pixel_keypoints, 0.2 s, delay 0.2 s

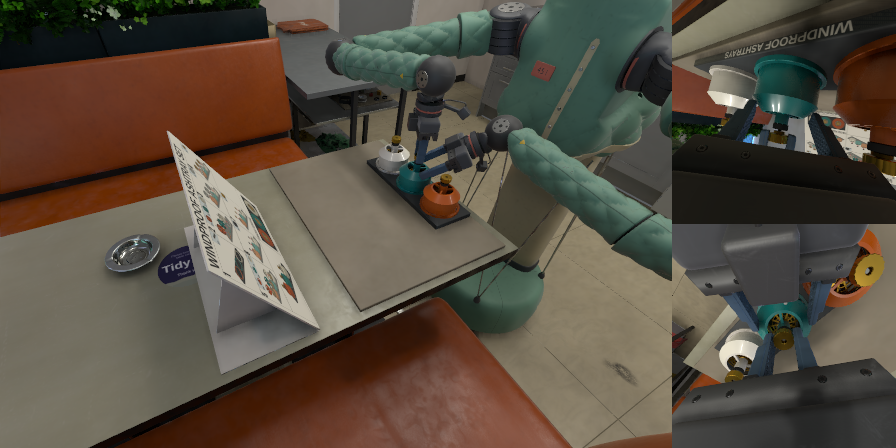R 227 -186 914, -1 74 67, -7 67 -74, 26. L 245 -160 934, -82 31 48, -17 67 -72, 74. Base. Camera 1351, 1 -74 -68

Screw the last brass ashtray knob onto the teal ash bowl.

R590334502588392500576403504 L628389504586429508585405501
